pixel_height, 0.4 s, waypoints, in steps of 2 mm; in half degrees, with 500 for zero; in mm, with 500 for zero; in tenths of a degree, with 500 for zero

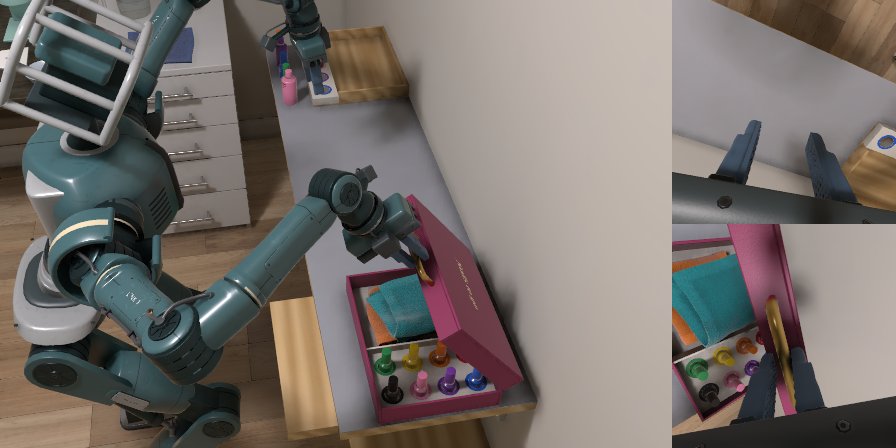R 123 861 793, 62 78 11, 77 -62 13, 16. L -50 865 1301, 13 99 2, -32 2 95, 44. Base. Camera 1910, 0 70 71, 100 1 0

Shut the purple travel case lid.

R393269511500500499500 L314081522 B500500500
